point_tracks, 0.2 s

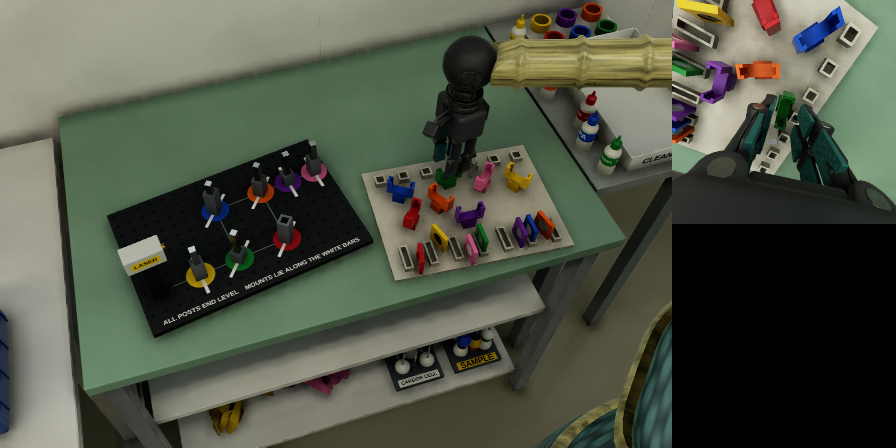R 219 -124 1272, 2 58 81, -41 -74 54, 30. Camera 1849, -1 -58 -81
0: (459.8, 111.7, 1.174)
1: (458.1, 166.5, 1.259)
2: (444.8, 148.1, 1.286)

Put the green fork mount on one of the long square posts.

0: (459.1, 116.6, 1.183)
1: (457.5, 170.7, 1.268)
2: (444.2, 152.4, 1.295)
